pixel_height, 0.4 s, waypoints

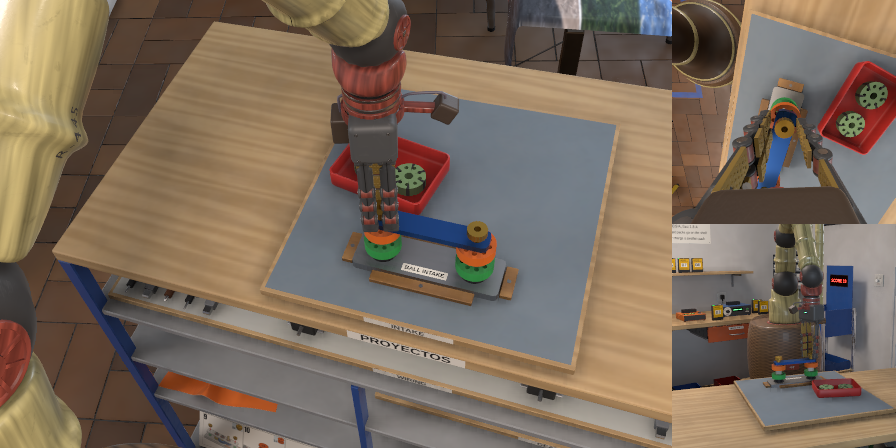R -13 739 620, 0 100 0, 4 0 100, 33. Camera 868, -7 78 62, 100 9 0

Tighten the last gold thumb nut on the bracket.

R380204129500400500485
